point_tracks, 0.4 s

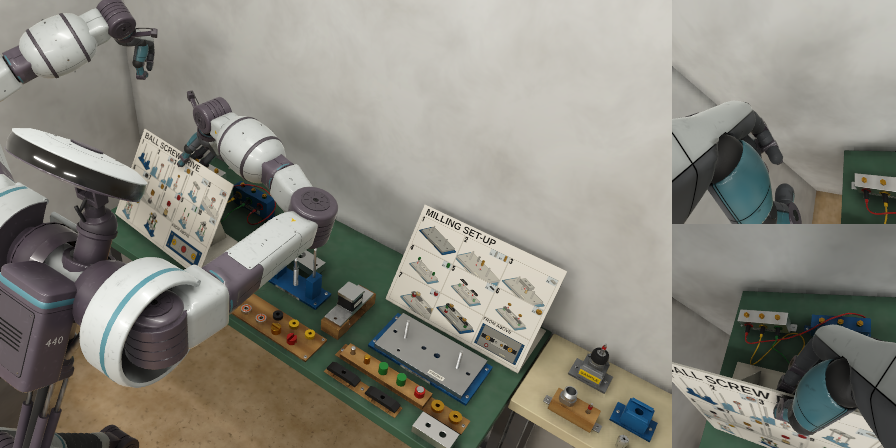R -454 -185 1930, -76 54 37, 49 8 87, 0, tips 21 49 153, 29 65 153, 5 66 154. L -579 -459 1960, -5 77 64, -3 64 -77, 16, tips 24 -33 133, 25 -84 135, 9 -54 93. Base. Camera 2150, 6 -77 -63
0: (211.3, 138.1, 1.885)
1: (181.7, 160.9, 1.921)
2: (186.3, 162.0, 1.938)
3: (0.021, 0.049, 0.153)
4: (0.029, 0.065, 0.153)
5: (0.005, 0.066, 0.154)
10: (139.7, 35.4, 1.884)
11: (143.9, 75.6, 1.946)
12: (146.9, 70.2, 1.974)
13: (0.024, -0.033, 0.133)
14: (0.025, -0.084, 0.135)
15: (0.009, -0.054, 0.093)
base: (0.000, 0.000, 0.000)

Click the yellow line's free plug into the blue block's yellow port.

0: (219.8, 134.0, 1.904)
1: (190.2, 156.7, 1.940)
2: (194.7, 157.8, 1.958)
3: (0.028, 0.093, 0.128)
4: (0.029, 0.039, 0.139)
5: (0.007, 0.051, 0.145)
10: (139.6, 35.4, 1.883)
11: (143.8, 75.6, 1.946)
12: (146.9, 70.2, 1.974)
